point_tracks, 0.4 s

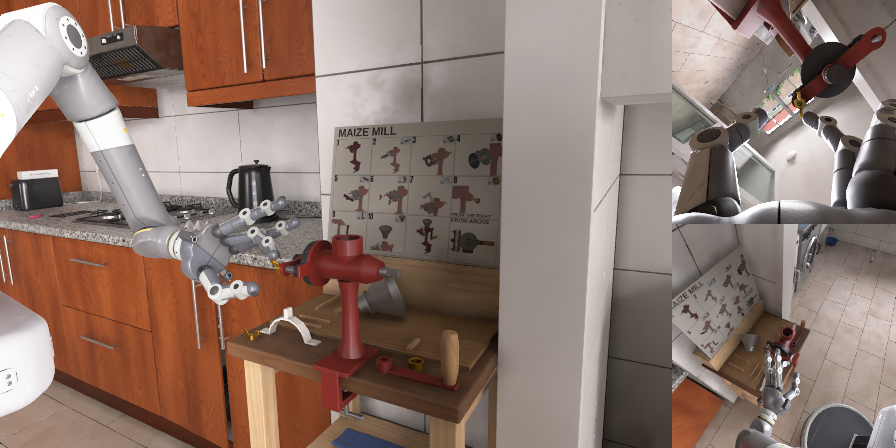R -136 81 828, 83 20 -51, 44 -81 39, 47, tips 0 -34 176, 30 122 159, 0 36 179, -30 125 157. Base. Camera 389, -4 -98 -18
0: (209.4, 253.2, 0.889)
1: (247.4, 286.0, 0.815)
2: (266.8, 253.3, 0.841)
3: (0.000, -0.034, 0.176)
4: (0.030, 0.122, 0.159)
5: (0.000, 0.036, 0.179)
6: (-0.030, 0.125, 0.157)
base: (0.000, 0.000, 0.000)

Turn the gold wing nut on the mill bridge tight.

0: (207.6, 271.9, 0.888)
1: (245.6, 305.8, 0.813)
2: (264.3, 273.7, 0.838)
3: (0.000, -0.035, 0.176)
4: (0.030, 0.126, 0.156)
5: (0.000, 0.033, 0.178)
